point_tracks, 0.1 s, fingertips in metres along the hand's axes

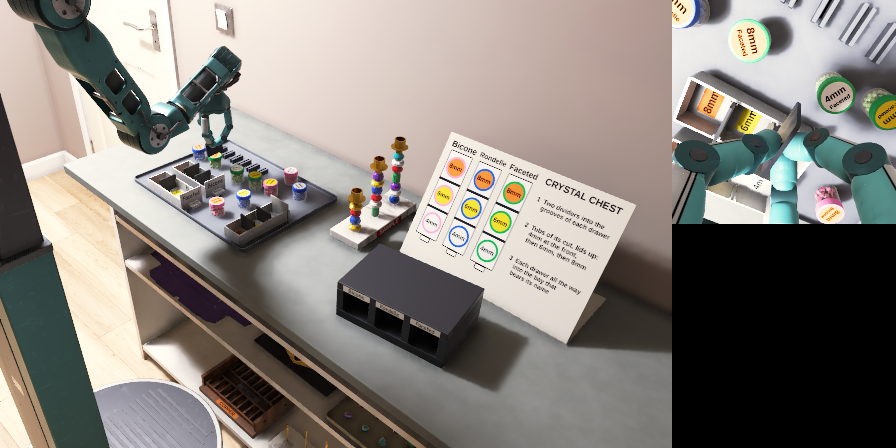R -321 -218 1616, -3 82 58, 73 41 -54, 1, tips 0 -11 152, 7 4 151, -7 4 151. Base. Camera 1728, 3 -82 -57
0: (209.2, 97.7, 1.547)
1: (210.7, 138.9, 1.622)
2: (215.6, 141.6, 1.611)
3 thumb: (0.000, -0.011, 0.152)
4 index: (0.007, 0.004, 0.151)
5 middle: (-0.007, 0.004, 0.151)
base: (0.000, 0.000, 0.000)

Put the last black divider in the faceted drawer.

0: (190.0, 109.5, 1.512)
1: (192.4, 151.3, 1.586)
2: (197.1, 154.0, 1.575)
3 thumb: (0.000, 0.001, 0.146)
4 index: (-0.004, -0.003, 0.143)
5 middle: (0.004, -0.002, 0.144)
